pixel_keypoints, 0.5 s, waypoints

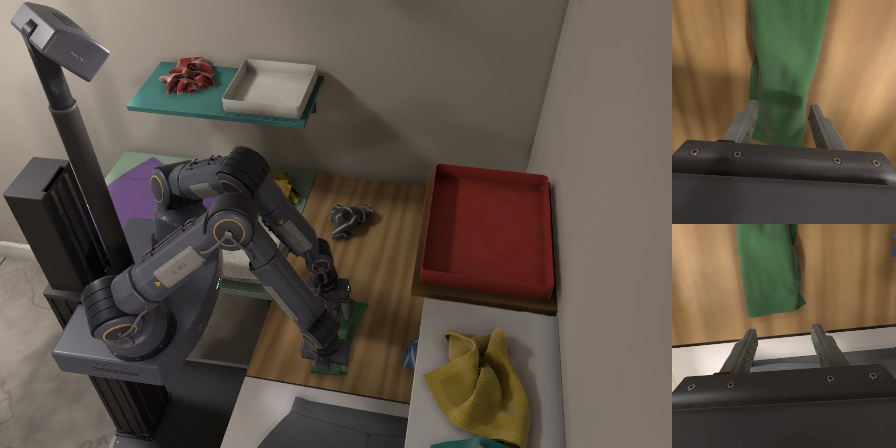R -15 343 1534, 8 54 84, 98 13 -18, 63. L -4 240 1677, 18 73 66, -96 -3 28, 59. Base. Camera 2154, -2 -71 -70

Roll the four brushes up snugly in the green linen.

R493661523483690518511698519 L497580506491623505517626508 B500500500
